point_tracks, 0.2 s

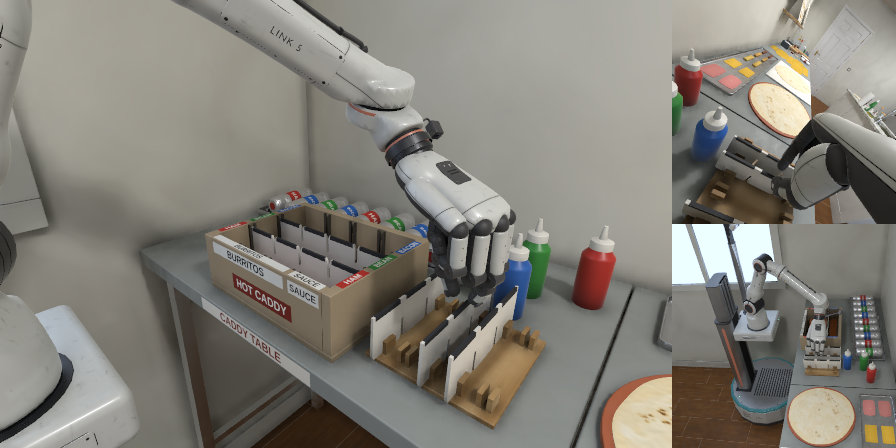R 178 90 528, 5 94 32, 66 21 -72, 3, tips 21 49 176, 22 84 178, 8 62 105, -14 57 94, -30 56 85. Base. Camera 1263, -1 -93 -36
0: (468.5, 204.5, 0.489)
1: (456.1, 284.8, 0.536)
2: (470.9, 290.2, 0.520)
3: (0.021, 0.049, 0.176)
4: (0.022, 0.084, 0.178)
5: (0.008, 0.062, 0.105)
6: (-0.014, 0.057, 0.094)
7: (-0.030, 0.056, 0.085)
base: (0.000, 0.000, 0.000)

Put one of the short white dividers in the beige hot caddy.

0: (467.1, 218.0, 0.496)
1: (454.9, 296.1, 0.543)
2: (469.1, 301.7, 0.527)
4: (0.022, 0.085, 0.178)
5: (0.009, 0.062, 0.105)
6: (-0.015, 0.057, 0.094)
7: (-0.030, 0.055, 0.084)
